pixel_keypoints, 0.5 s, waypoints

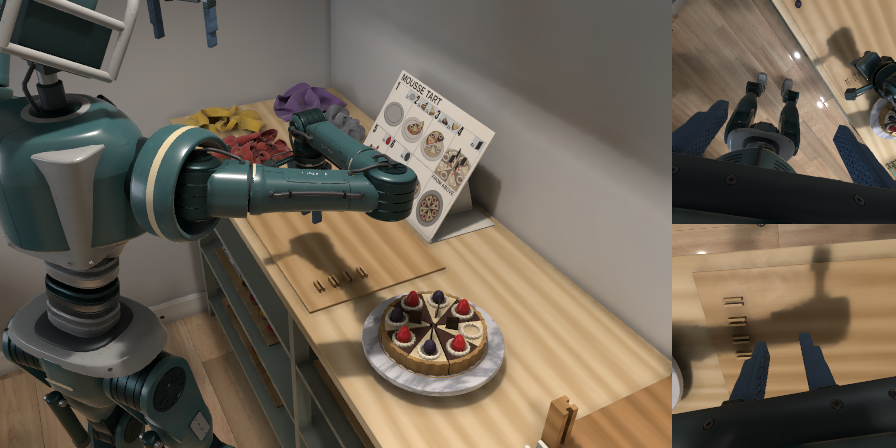R -53 -23 1409, 0 83 56, -58 -46 67, 32. L -287 -359 1239, 0 82 57, 91 23 -34, 110. Base. Camera 928, 0 -82 -57

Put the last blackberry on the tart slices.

R428373604436448599427433599 L340130500378225500322212500 B500500500
